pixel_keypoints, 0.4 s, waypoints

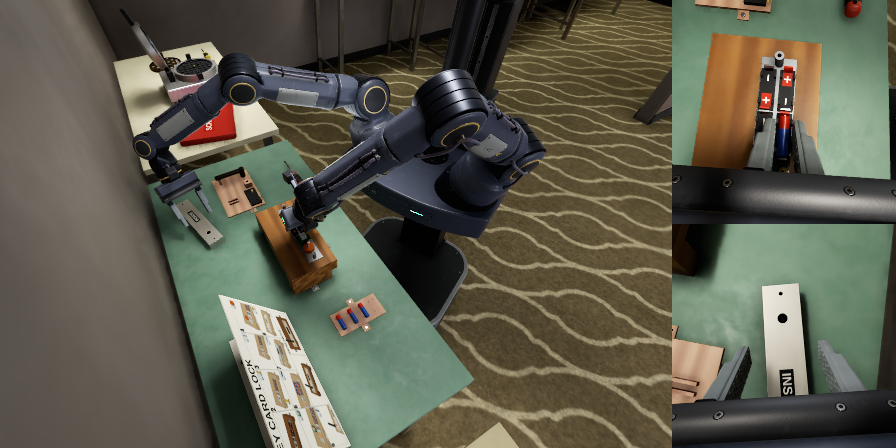R -408 -25 979, 37 84 40, -72 53 -45, 66. L -101 -7 912, -24 22 95, 87 -38 31, 16. Base. Camera 783, -1 -65 -76

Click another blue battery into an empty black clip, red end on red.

R338432500 L469477498469489500454499496 B500500500
